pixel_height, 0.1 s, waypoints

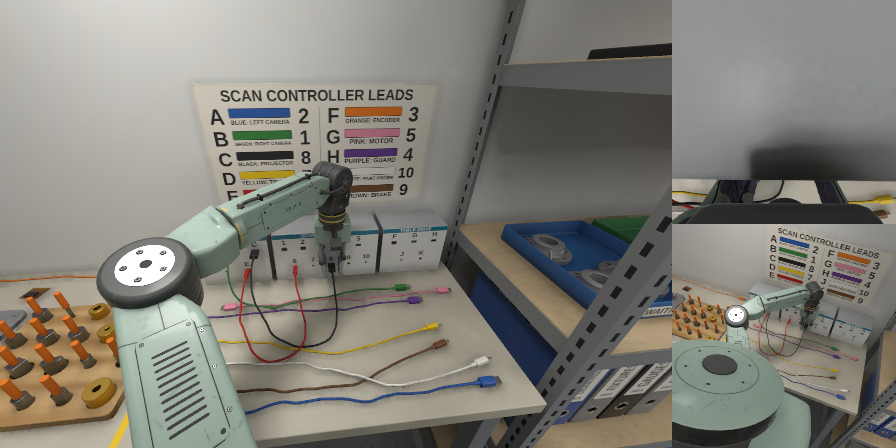R -9 441 546, 0 100 4, 99 0 12, 30. Base. Camera 490, 0 49 87, 100 0 0

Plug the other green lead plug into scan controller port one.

R331265056500501501500 B500500500
